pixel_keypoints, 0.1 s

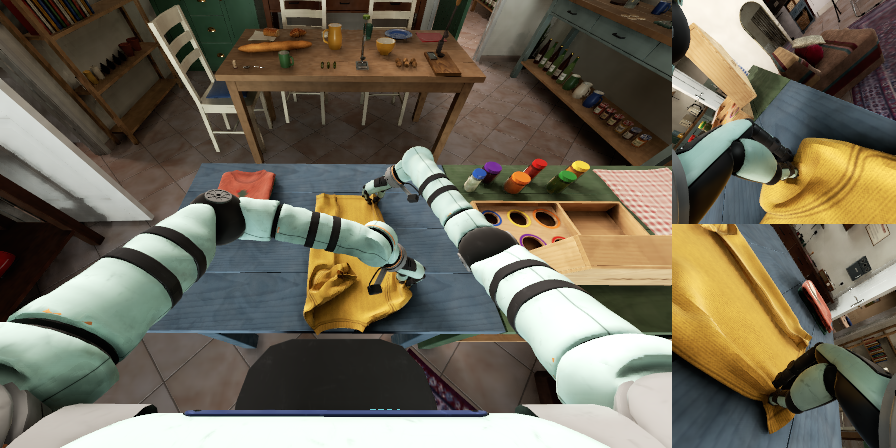R 117 -76 748, 0 44 90, -100 -6 3, 0, tips 11 30 105, 18 41 105, 4 41 106. L 179 150 581, 3 56 83, -100 -1 5, 0, tips 12 -33 105, 18 -43 106, 3 -41 105. Base. Head 0 50. Camera 1393, 1 -56 -83

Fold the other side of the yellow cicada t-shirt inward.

R539430497537464496531463497t507539476i497478486m501486491 L577553481562582484570583483t507461475i497527484m502513492 B500500500 E500500
